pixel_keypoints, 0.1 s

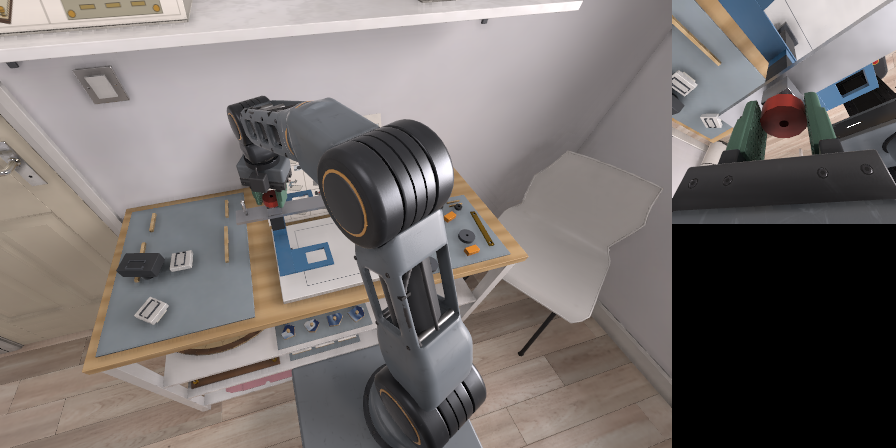R -147 -61 650, 0 65 76, 99 13 -11, 40. Base. Head -15 50. Camera 737, 0 -64 -77

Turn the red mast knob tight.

R425393499425456499446461500 E500500
